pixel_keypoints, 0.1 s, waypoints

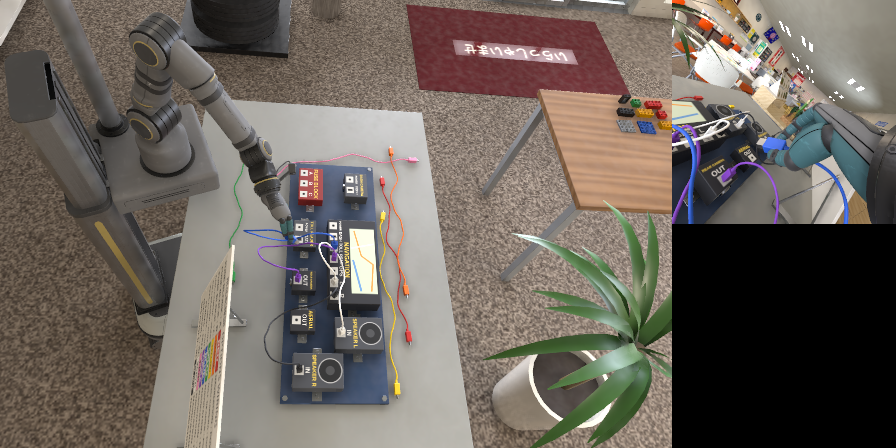R -116 29 1116, 16 81 56, 33 49 -81, 6, tips 14 26 104, 14 51 105, 6 38 52. Base. Camera 1184, 11 -51 -85

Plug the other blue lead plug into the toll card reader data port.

R446452514453510511456516518t501511497i502489496m500499501 B500500500
